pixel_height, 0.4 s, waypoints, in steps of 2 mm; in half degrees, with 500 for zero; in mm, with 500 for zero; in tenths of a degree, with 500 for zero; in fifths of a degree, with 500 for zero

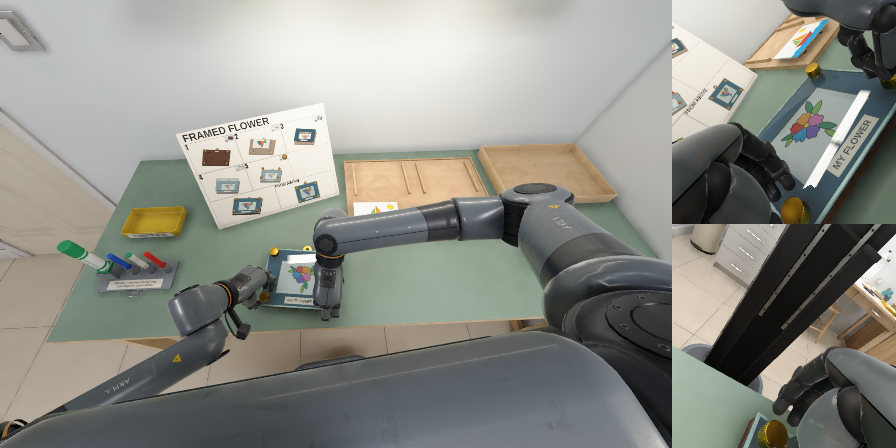R -8 661 190, -3 100 0, -13 0 -99, 29, tips 16 23 123, 26 69 124, 6 69 124, -13 41 62. L -191 659 206, 2 100 -2, -41 -1 -91, 30, tips 17 -23 123, 26 -70 124, 6 -70 125, -13 -40 67. Base. Head -9 57. Camera 1469, 0 84 54, 100 0 0

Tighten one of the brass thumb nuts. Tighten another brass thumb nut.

R331301403500436499499t500500500i500501501m500501501r500499504 L261295403501433502501t500500500i500500500m500500500r500500500 B500500500
